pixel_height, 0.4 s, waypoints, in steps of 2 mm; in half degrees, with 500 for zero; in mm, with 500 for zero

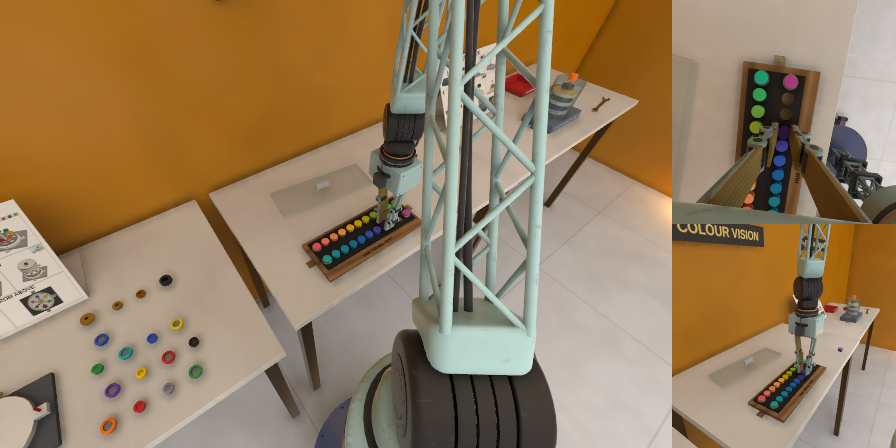R 156 727 648, 0 100 0, 58 0 -81, 23. Camera 1645, 0 76 65, 100 0 0

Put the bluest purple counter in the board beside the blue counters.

R384220454501500500514
